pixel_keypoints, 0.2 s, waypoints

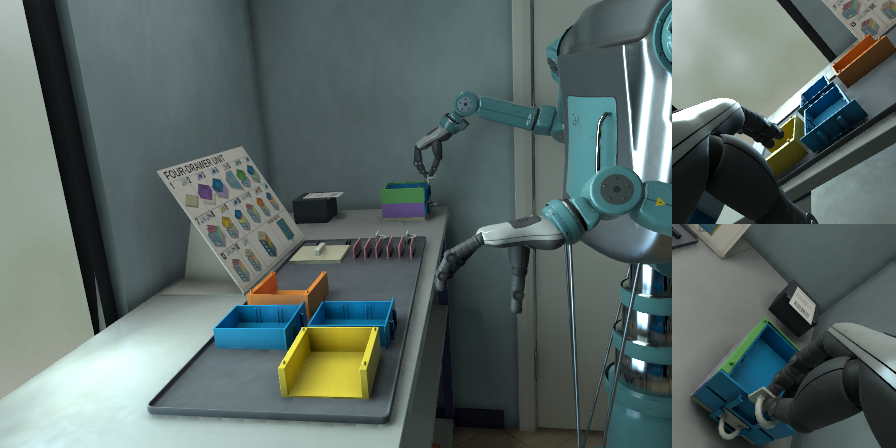R 269 -148 1588, 6 96 28, -95 -3 31, 0, tips 15 40 123, 21 53 125, 4 54 125. L 208 100 791, -33 91 23, 94 33 6, 96, tips 15 12 123, 21 -106 124, 4 -106 125. Base. Camera 1184, -9 -97 -23

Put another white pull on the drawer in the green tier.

R589364501593426501586426501t502516494i499489495m501495498 L675488500
